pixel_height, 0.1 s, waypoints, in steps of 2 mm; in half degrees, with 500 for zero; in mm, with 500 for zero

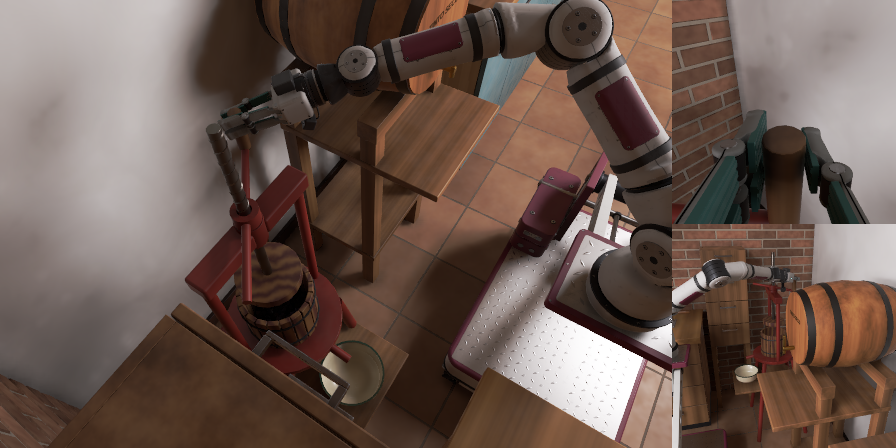R -224 623 633, -95 25 -18, -19 1 98, 25. Camera 1785, -5 84 54, 100 6 0

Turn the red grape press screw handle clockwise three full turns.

R262119581500495501497
